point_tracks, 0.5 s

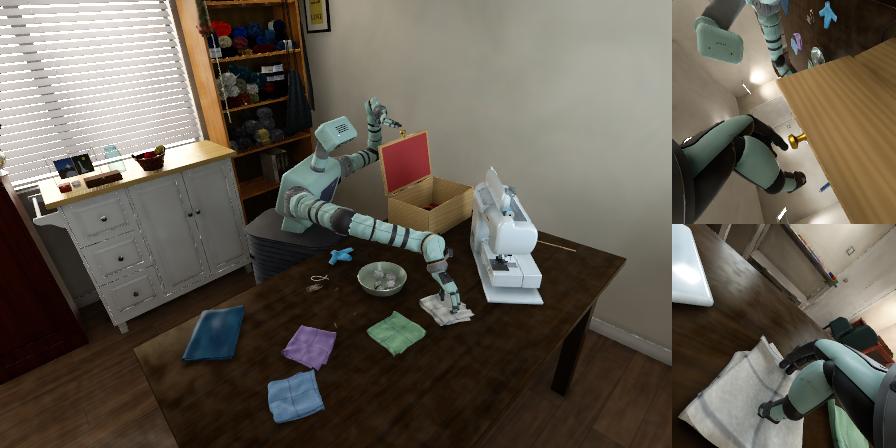R 364 260 1199, 9 88 47, 33 42 -85, 52, tips 12 7 105, 18 71 106, 3 71 105. L 290 -459 1732, 85 47 -25, 43 -36 83, 22, tips 13 -15 104, 13 -63 105, 5 -37 62. Base. Camera 845, -8 -88 -47
0: (449.5, 272.8, 1.143)
1: (441.0, 296.6, 1.230)
2: (454.0, 309.9, 1.169)
3: (0.012, 0.007, 0.105)
4: (0.018, 0.071, 0.106)
5: (0.003, 0.071, 0.105)
10: (374.5, 114.9, 1.761)
11: (398.3, 124.4, 1.749)
12: (395.6, 125.7, 1.714)
13: (0.013, -0.015, 0.104)
14: (0.013, -0.063, 0.105)
15: (0.005, -0.037, 0.062)
base: (0.000, 0.000, 0.000)

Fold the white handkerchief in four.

0: (449.2, 274.6, 1.148)
1: (440.8, 298.2, 1.234)
2: (453.6, 311.5, 1.173)
3: (0.013, 0.007, 0.104)
5: (0.004, 0.072, 0.105)
10: (374.5, 114.9, 1.761)
11: (398.3, 124.4, 1.749)
12: (395.6, 125.6, 1.714)
